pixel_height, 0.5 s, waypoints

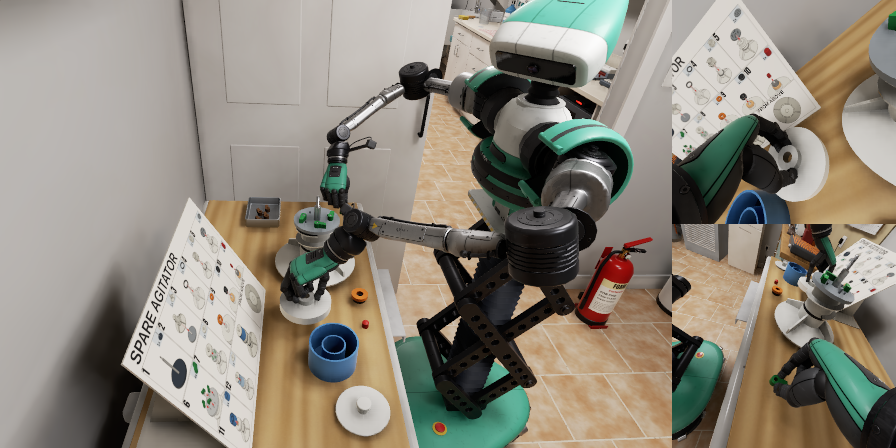R 67 690 1112, 20 98 -5, -25 0 -97, 0, tips 15 37 125, 16 57 126, 7 44 67, -10 40 60, -21 40 54. L -25 664 707, -1 100 -1, 100 1 8, 30, tips 14 -23 125, 24 -68 125, 6 -68 125, -10 -43 56, -22 -42 51. Base. Camera 751, 3 56 83, 100 -6 0

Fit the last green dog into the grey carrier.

R342202091500499500500t501509498i502491498m500501498r500501499l500501499 L305294087500500500485t501483496i499512496m500506498r500500500l501501500
